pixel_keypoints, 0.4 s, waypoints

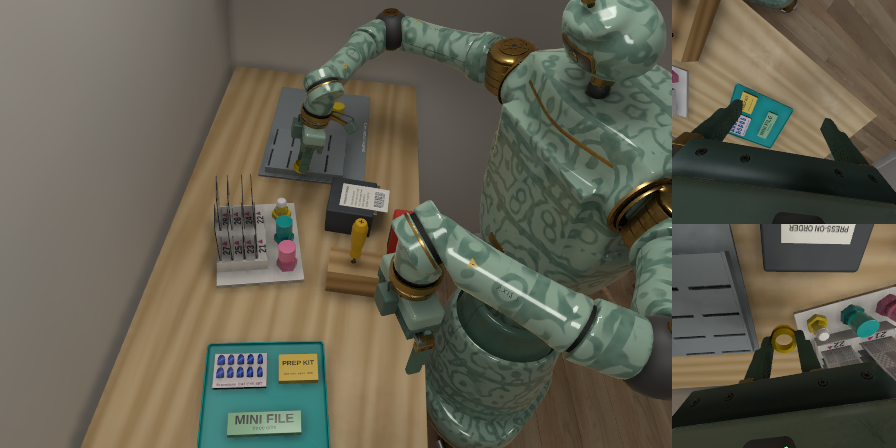R -78 -148 1266, -25 68 69, 10 73 -68, 31. L 92 159 791, -8 68 73, 30 71 -63, 110. Base. Camera 955, 8 -68 -73

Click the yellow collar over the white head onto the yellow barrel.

R460377469450430468450447472 L575585500578715500545605500 B500500500
